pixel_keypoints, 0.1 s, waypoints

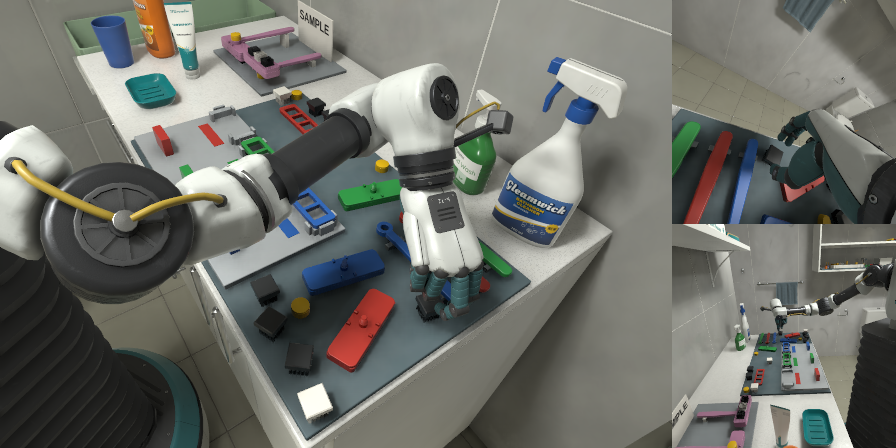R 126 78 518, -4 70 71, 32 68 -65, 37, tips 15 21 124, 23 73 125, 6 72 125, -10 40 66, -22 39 59. Base. Camera 485, 4 -70 -71

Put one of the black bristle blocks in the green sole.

R621499508585572509609629504t500500500i500500500m501501500r499500500l500500500 B499500500
